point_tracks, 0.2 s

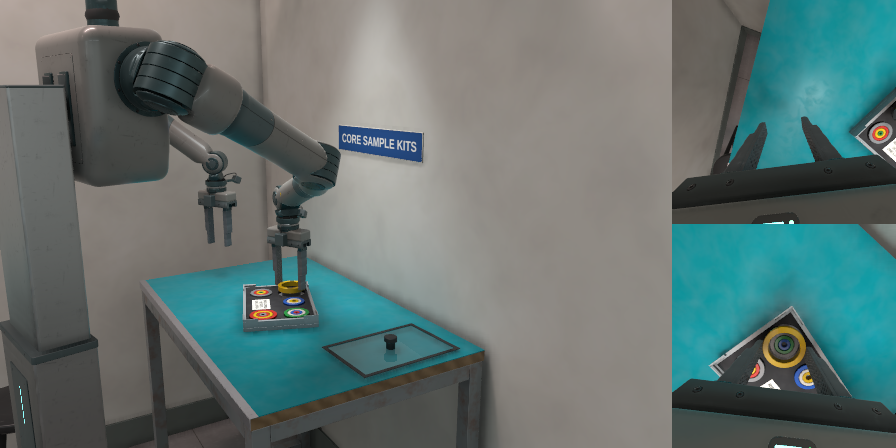R -136 175 1762, 2 98 22, 82 11 -56, 77. L -383 56 1951, 1 98 22, 84 11 -53, 64. Camera 612, -1 -98 -22
0: (287.9, 242.8, 1.736)
1: (276.7, 279.2, 1.789)
2: (302.2, 284.7, 1.735)
10: (216.5, 204.1, 1.925)
11: (228.0, 241.6, 1.929)
12: (209.2, 238.3, 1.974)

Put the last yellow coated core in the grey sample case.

0: (288.0, 246.1, 1.738)
1: (278.5, 282.7, 1.787)
2: (300.5, 287.5, 1.740)
10: (216.4, 204.1, 1.925)
11: (227.9, 241.6, 1.929)
12: (209.2, 238.4, 1.974)
